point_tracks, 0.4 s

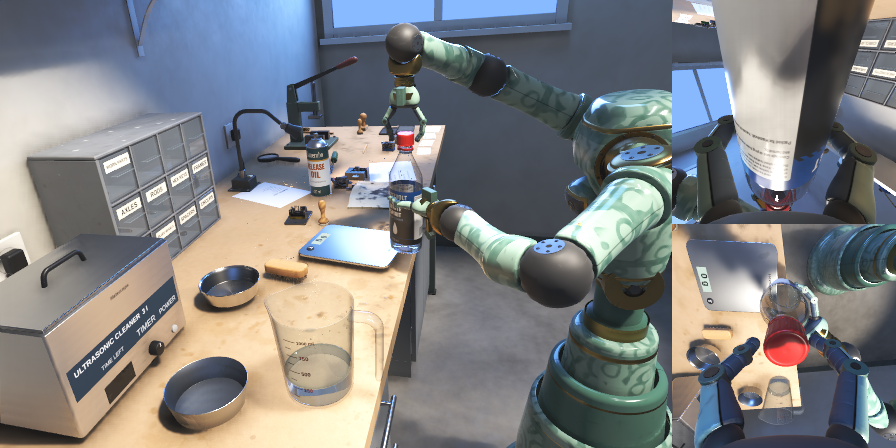R 133 -170 947, 7 90 42, 94 8 -32, 39, tips 0 -25 97, 0 25 97. L 142 -59 999, -43 -34 84, -90 23 -36, 55, tips 0 33 96, 0 -33 97. Camera 519, -7 -91 -41
0: (403.2, 72.0, 0.897)
1: (388.7, 135.5, 0.957)
2: (418.6, 136.2, 0.938)
3: (0.000, -0.025, 0.097)
4: (0.000, 0.025, 0.097)
10: (439.8, 212.9, 0.898)
11: (388.6, 198.0, 0.985)
12: (419.6, 190.3, 1.012)
13: (0.000, 0.033, 0.096)
14: (0.000, -0.033, 0.097)

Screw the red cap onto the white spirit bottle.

0: (403.2, 71.9, 0.896)
1: (394.4, 135.5, 0.953)
2: (412.9, 136.0, 0.941)
3: (0.000, -0.017, 0.097)
4: (0.000, 0.019, 0.097)
10: (439.8, 212.7, 0.898)
11: (391.7, 197.1, 0.988)
12: (416.5, 190.9, 1.009)
13: (0.000, 0.000, 0.087)
14: (0.000, 0.014, 0.076)
